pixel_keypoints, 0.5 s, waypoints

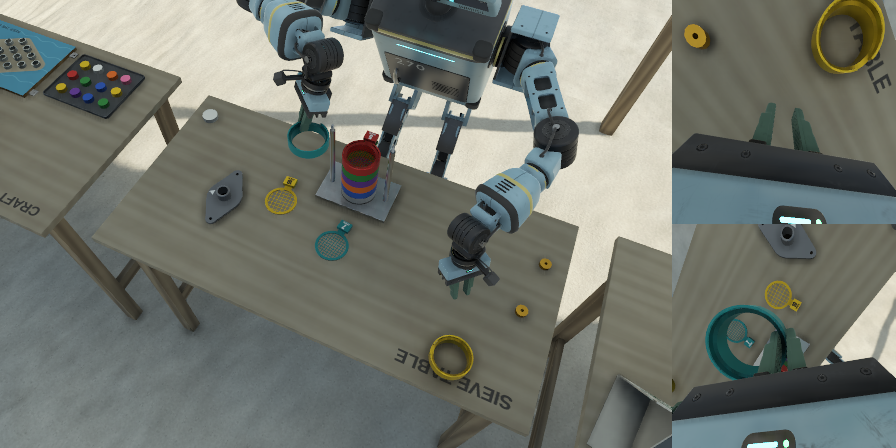R -83 -253 1281, -26 58 78, -34 -81 48, 9. L 310 168 1259, 8 71 70, -94 28 -17, 24. Base. Camera 1241, 1 -52 -85

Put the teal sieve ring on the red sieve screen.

R523295503510353505509345502 L627551500
